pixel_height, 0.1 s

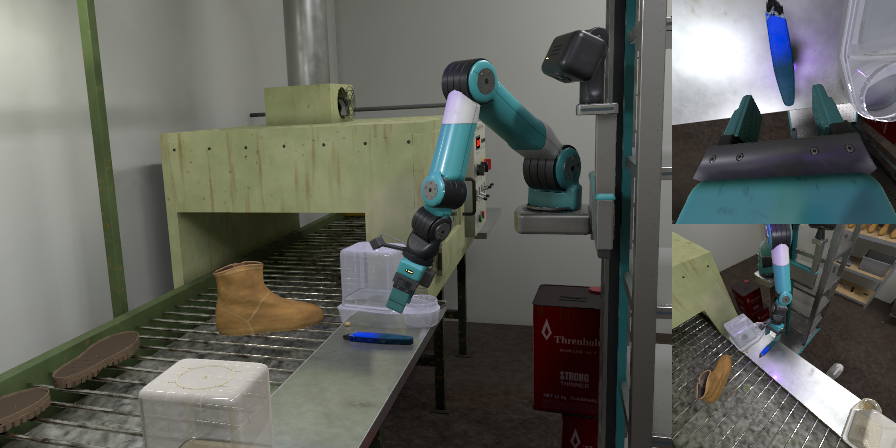R 120 423 1393, -38 91 13, 32 0 95, 64. Camera 523, -1 17 98, 100 5 0

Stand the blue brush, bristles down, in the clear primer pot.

R400306084500500500500
